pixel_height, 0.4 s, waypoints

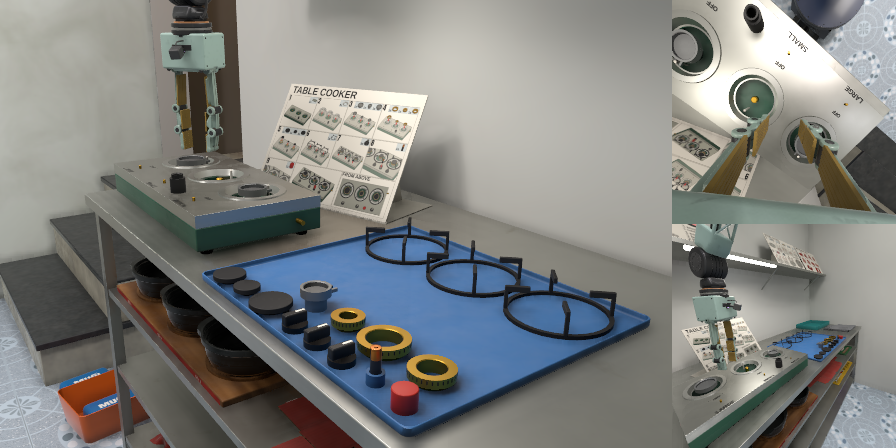R -321 269 1494, 0 100 1, -90 -1 43, 60. Base. Camera 427, 0 30 95, 100 0 0

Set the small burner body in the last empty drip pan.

R216152153498508500500 B500500500
